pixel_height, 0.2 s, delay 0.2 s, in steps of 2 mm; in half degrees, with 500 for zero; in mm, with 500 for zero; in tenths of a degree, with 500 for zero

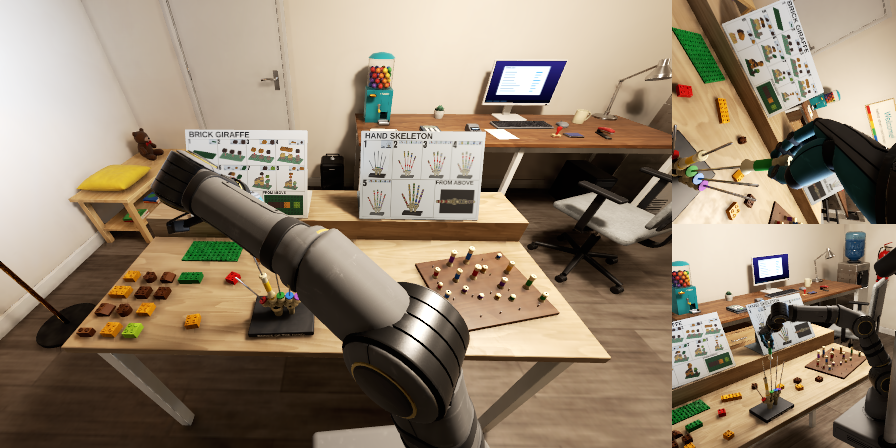R -143 338 412, 32 94 7, -4 -6 100, 7, tips 12 29 104, 21 48 106, 6 48 105. Base. Camera 1415, 0 62 79, 100 0 0

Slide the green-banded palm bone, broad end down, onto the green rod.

R267240522501501479493t501506498i499496499m500498499 B500500500
